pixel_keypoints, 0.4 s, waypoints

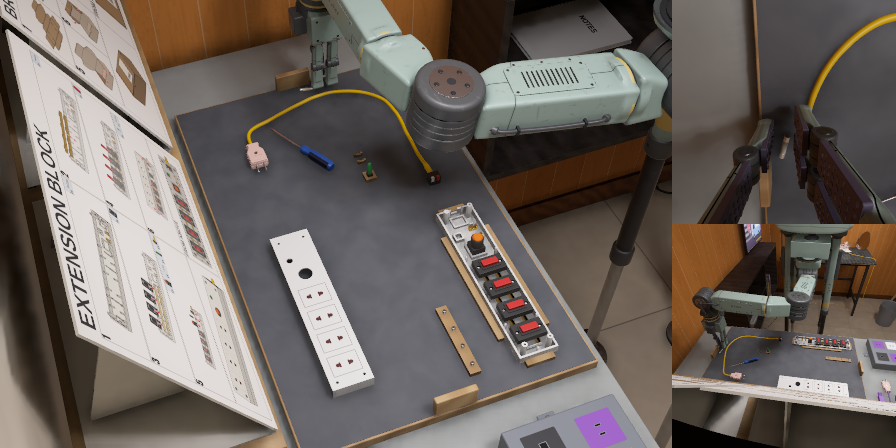R -25 -259 1629, 2 65 76, 34 71 -62, 18. Base. Camera 1124, -2 -65 -76

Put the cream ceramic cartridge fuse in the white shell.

R481189501480265501487285501 B500500500
